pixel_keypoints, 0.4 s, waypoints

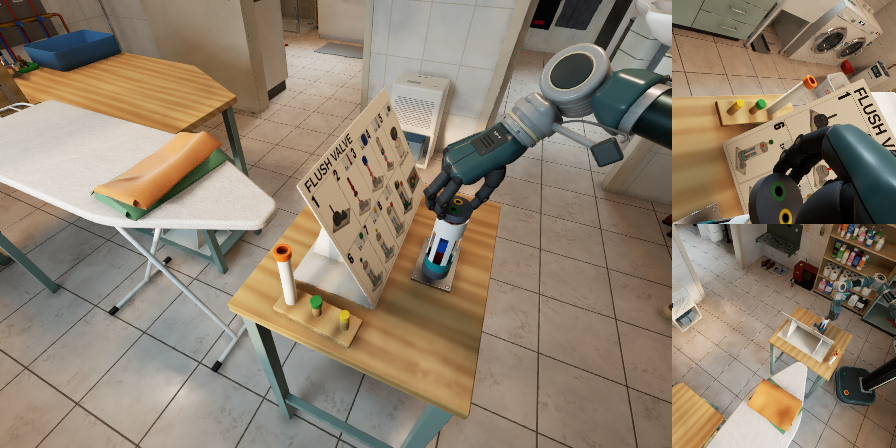R 201 -30 533, -2 62 79, -97 16 -15, 48, tips 15 14 124, 24 77 125, 6 78 125, -10 43 56, -22 41 51. Base. Head -3 45. Camera 575, 0 -71 -70

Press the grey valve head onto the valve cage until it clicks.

R647385580631461568607472563t502532492i498484496m500483496r500501500l500500500 B500500500 E501500
